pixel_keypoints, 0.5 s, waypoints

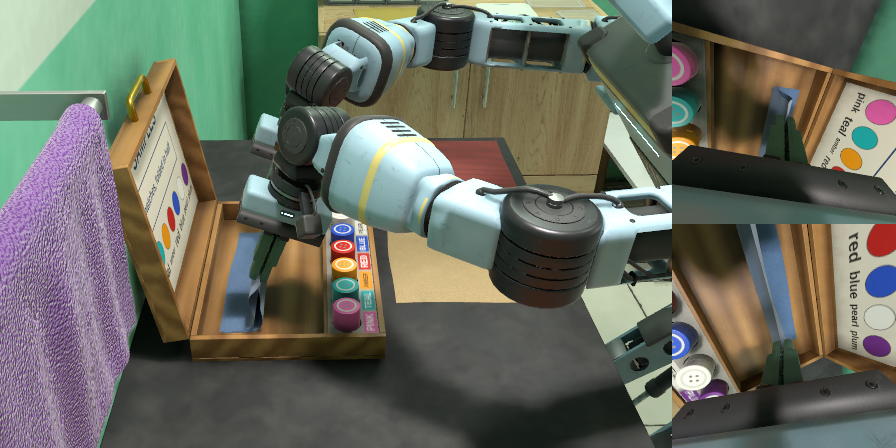R -101 -39 1183, -38 79 48, -93 -31 -21, 2. L -100 61 1024, -37 80 48, -93 -30 -22, 2. Base. Camera 680, 0 -85 -53

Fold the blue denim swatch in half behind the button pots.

R474386512461489514444483514 L470484516437591517457597517 B500500500
